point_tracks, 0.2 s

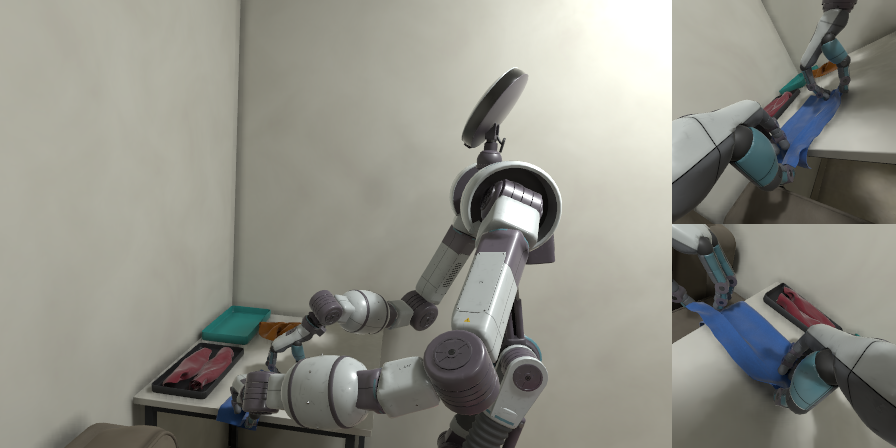R -155 473 1415, -3 99 15, -100 -4 9, 26, tips 21 35 153, 30 81 155, 5 81 154. L -239 506 1212, -19 86 47, 46 50 -74, 29, tips 21 -33 153, 30 -83 154, 6 -83 154. Base. Camera 704, 6 -99 -14
0: (285.6, 338.5, 1.398)
1: (292.4, 375.8, 1.413)
2: (277.8, 374.7, 1.417)
3: (0.021, 0.035, 0.153)
4: (0.030, 0.081, 0.155)
5: (0.005, 0.081, 0.154)
10: (249.8, 381.7, 1.156)
11: (248.2, 420.7, 1.194)
12: (242.5, 405.8, 1.230)
13: (0.021, -0.033, 0.153)
14: (0.030, -0.083, 0.154)
15: (0.006, -0.083, 0.154)
base: (0.000, 0.000, 0.000)

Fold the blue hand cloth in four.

0: (287.0, 338.5, 1.398)
1: (294.8, 375.9, 1.413)
2: (278.2, 374.7, 1.418)
3: (0.021, 0.030, 0.153)
4: (0.030, 0.086, 0.155)
5: (0.005, 0.086, 0.154)
10: (250.5, 382.7, 1.152)
11: (249.3, 422.9, 1.188)
12: (242.7, 405.8, 1.230)
13: (0.021, -0.028, 0.153)
14: (0.030, -0.088, 0.154)
15: (0.006, -0.088, 0.154)
